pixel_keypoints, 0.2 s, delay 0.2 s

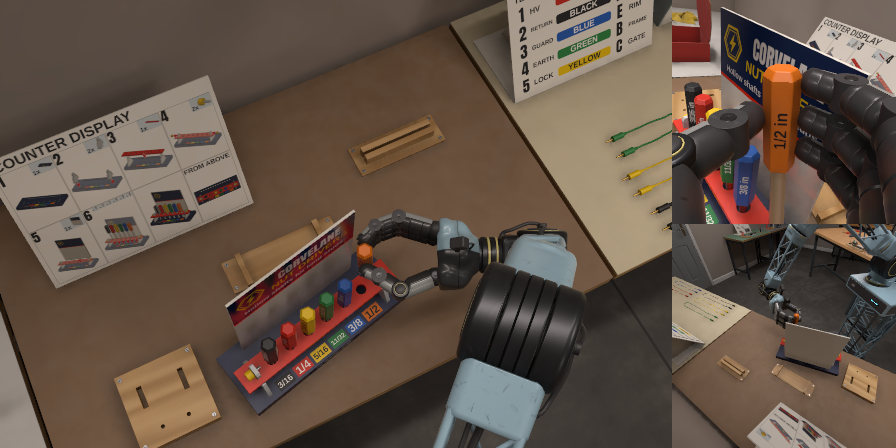R 58 51 1300, -100 0 7, 2 -96 28, 23, tips 0 -26 175, 30 20 178, 0 20 178, -30 20 178. Base. Camera 2275, 1 -39 -92

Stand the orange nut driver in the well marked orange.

R603557530533567524533544523t500522492i500489496m500489496r500489496
